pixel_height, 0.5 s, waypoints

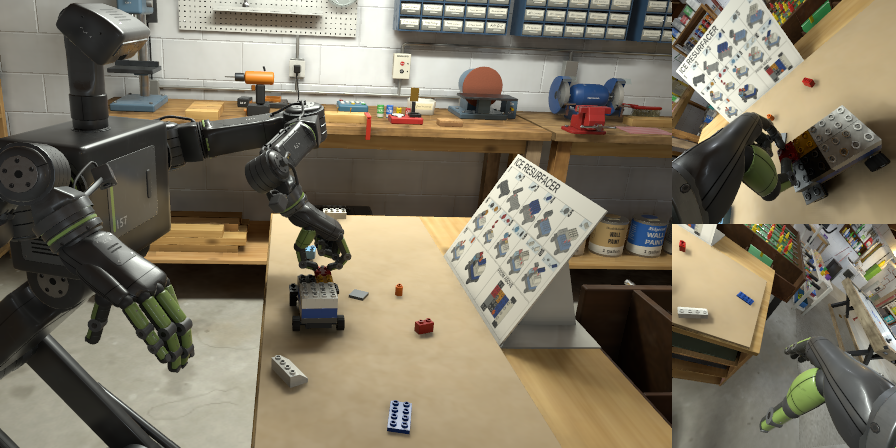R -213 375 622, 0 100 0, 97 0 -24, 96, tips 15 -12 123, 21 106 124, 4 106 125, -13 107 122, -28 104 102. L -4 479 1084, 2 100 2, -99 2 -10, 8, tips 18 -31 107, 18 -62 108, 7 -45 63, -10 -43 56, -22 -42 51. Base. Camera 563, 2 33 94, 100 -5 0

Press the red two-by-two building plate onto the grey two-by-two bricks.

R137342188500500500500 L322274077500500500492t500493497i501509496m500500500r500500500l500500500 B500500500
